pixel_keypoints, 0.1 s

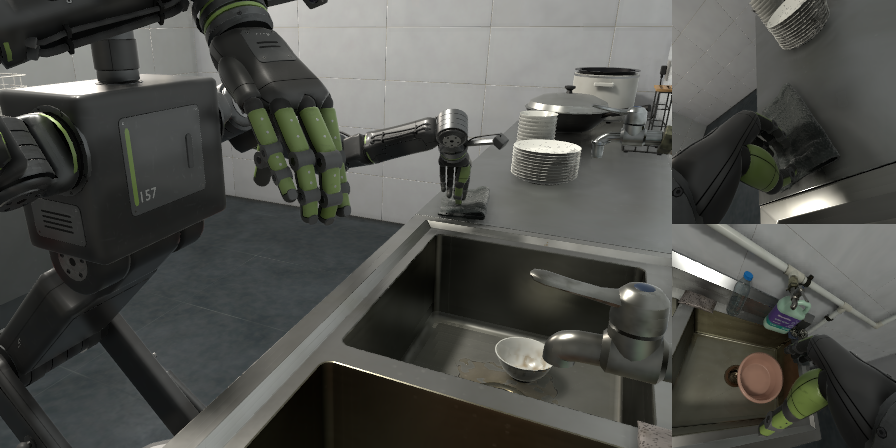R -36 -32 479, 1 93 36, 61 28 -74, 96, tips 15 -12 123, 21 106 124, 4 106 125, -13 107 122, -28 104 102. L 301 -63 1303, 2 92 40, -33 38 -86, 25, tips 16 -29 123, 21 -68 125, 4 -70 125, -13 -68 122, -28 -70 109. Camera 1248, -1 -93 -35

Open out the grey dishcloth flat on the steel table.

R454235500 L628373496622449501627442492t500496499i500502499m500502500r500500500l500500500
